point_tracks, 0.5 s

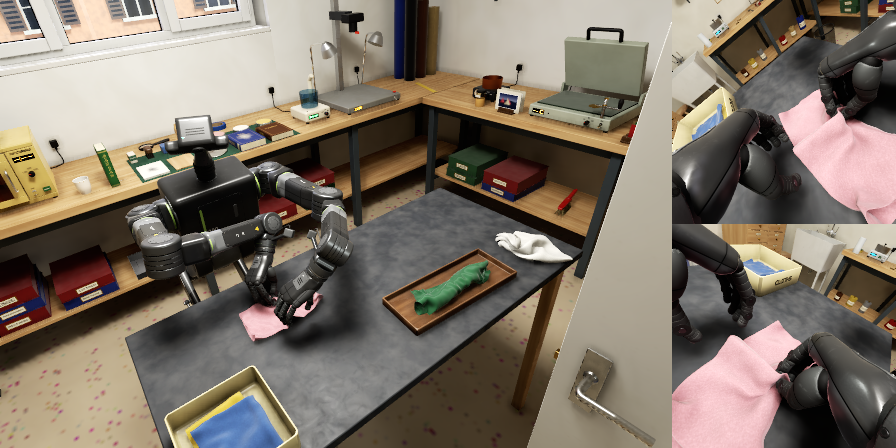R -182 220 1157, 35 89 29, -56 45 -70, 0, tips 13 43 122, 22 54 126, 3 54 125, -13 47 122, -27 49 110. L -106 230 1067, -1 78 62, 90 -26 34, 48, tips 15 -16 124, 21 -78 125, 4 -78 125, -13 -79 121, -28 -81 109. Base. Camera 823, -8 -84 -54
0: (255.1, 263.5, 1.123)
1: (274.4, 297.2, 1.164)
2: (269.8, 301.2, 1.150)
3: (0.013, 0.043, 0.122)
4: (0.022, 0.054, 0.126)
5: (0.003, 0.054, 0.125)
6: (-0.013, 0.047, 0.122)
7: (-0.027, 0.049, 0.110)
10: (292.9, 278.0, 0.992)
11: (307.2, 305.0, 1.079)
12: (283.4, 313.5, 1.055)
13: (0.015, -0.016, 0.124)
14: (0.021, -0.078, 0.125)
15: (0.004, -0.078, 0.125)
16: (-0.013, -0.079, 0.121)
17: (-0.028, -0.081, 0.109)
base: (0.000, 0.000, 0.000)

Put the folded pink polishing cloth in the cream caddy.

0: (255.0, 263.8, 1.123)
1: (274.5, 297.5, 1.164)
2: (269.9, 301.5, 1.150)
3: (0.019, 0.070, 0.108)
4: (0.019, 0.034, 0.116)
5: (0.005, 0.045, 0.120)
10: (284.4, 282.4, 1.009)
11: (300.4, 310.0, 1.092)
12: (276.5, 317.8, 1.071)
15: (0.004, -0.079, 0.125)
